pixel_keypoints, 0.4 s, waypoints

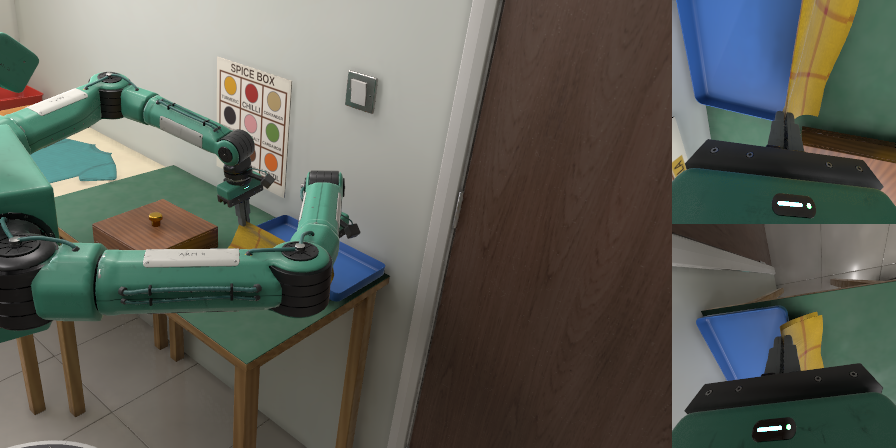R -21 94 1378, 1 83 56, -65 44 -63, 3. L -237 -10 1536, 1 82 57, -66 43 -61, 3. Camera 814, 10 -88 -46

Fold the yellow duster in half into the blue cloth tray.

R505500543512552546504562544 L420441538422499539431491541
